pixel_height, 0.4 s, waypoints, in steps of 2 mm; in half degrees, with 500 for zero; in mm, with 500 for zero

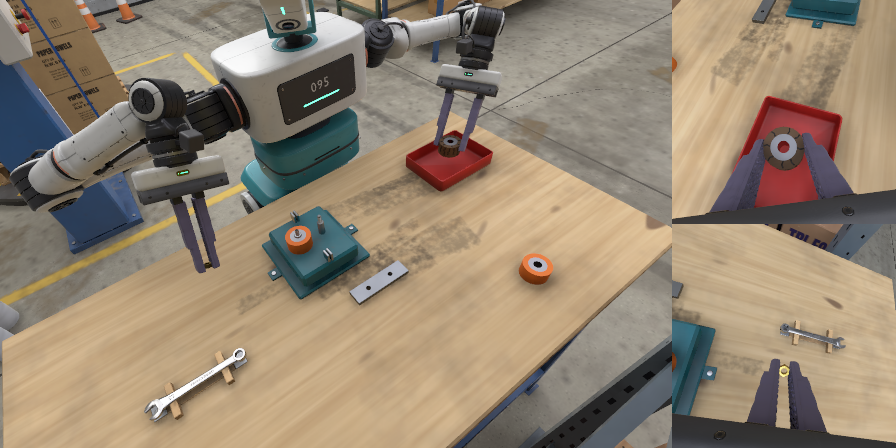R -264 469 362, 9 85 -52, -80 -25 -55, 12. L 218 540 727, -29 83 -48, -86 0 51, 49. Camera 1488, -7 74 67, 99 10 0

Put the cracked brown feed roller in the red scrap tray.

R205261510500500500488 L450142474500500500490
